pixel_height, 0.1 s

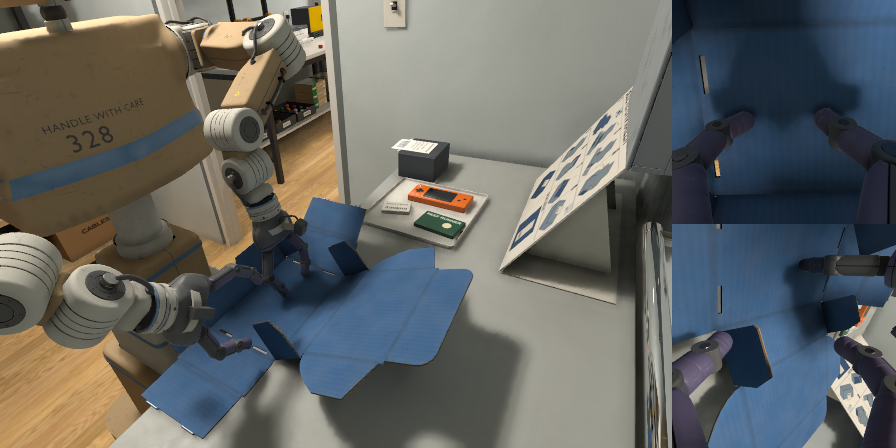R -170 431 436, 48 66 58, 21 -73 65, 81, tips 0 -50 146, 0 48 147. L -126 506 588, 21 97 -13, -52 0 -86, 47, tips 0 32 146, 0 -32 146. Base. Camera 525, -5 54 84, 100 8 0

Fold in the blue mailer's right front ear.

R222324093498489498501t500499500i500501500 L293281012500500500506t500504501i500498502 B500500500
